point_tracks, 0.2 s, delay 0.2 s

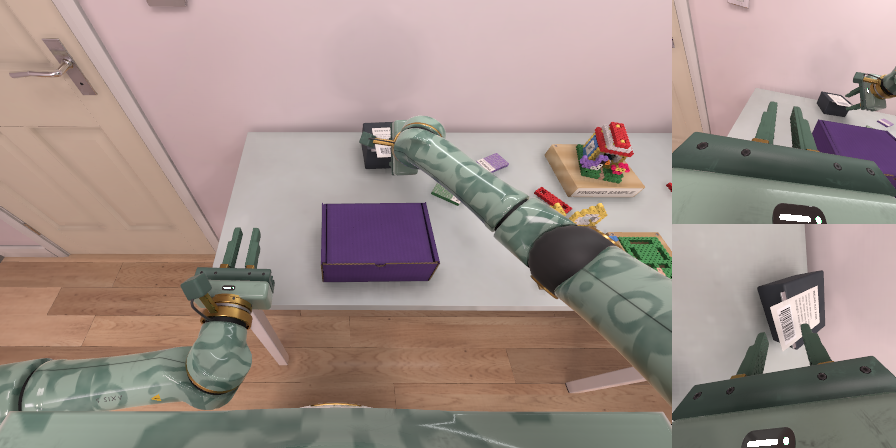R 141 -176 744, -3 -16 99, -6 -98 -16, 46. L -152 21 522, 2 -80 60, 100 3 0, 20. Base. Head 0 55. Camera 610, 0 -57 -82
0: (405.7, 146.6, 0.626)
1: (393.4, 164.6, 0.750)
2: (392.7, 136.7, 0.739)
10: (229.9, 302.5, 0.449)
11: (257.6, 235.7, 0.522)
12: (234.0, 235.1, 0.522)
base: (0.000, 0.000, 0.000)
head: (0.001, 0.961)

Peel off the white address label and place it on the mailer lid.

0: (402.4, 145.7, 0.656)
1: (391.1, 162.3, 0.780)
2: (390.4, 137.1, 0.769)
10: (229.8, 302.6, 0.449)
11: (257.5, 235.7, 0.521)
12: (234.0, 235.1, 0.521)
